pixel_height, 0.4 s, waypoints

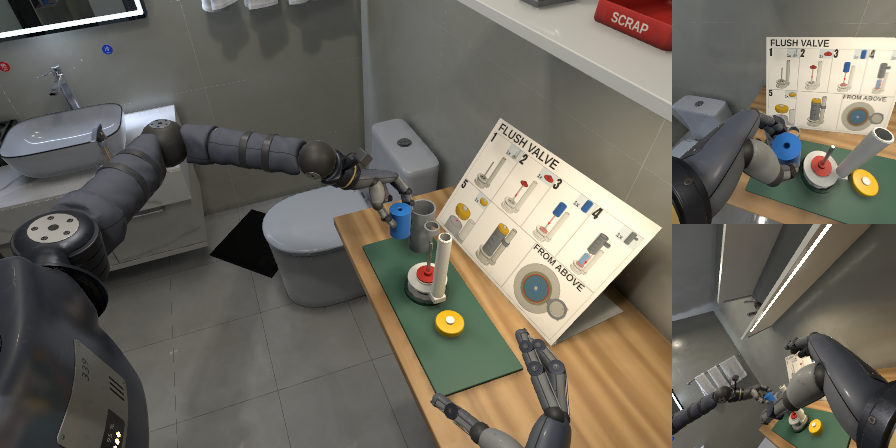R 132 470 249, -40 5 92, 82 -43 38, 96, tips 15 -12 123, 21 106 124, 4 106 125, -13 107 122, -28 104 102. L 90 638 703, 43 83 -36, -65 1 -76, 37, tips 15 -20 124, 24 -72 125, 6 -72 125, -10 -41 58, -21 -40 52. Camera 819, -5 68 73, 100 7 0

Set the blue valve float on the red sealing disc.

R483371348 L420206235500504500485t501480495i499510498m500512496r499499499l500499499
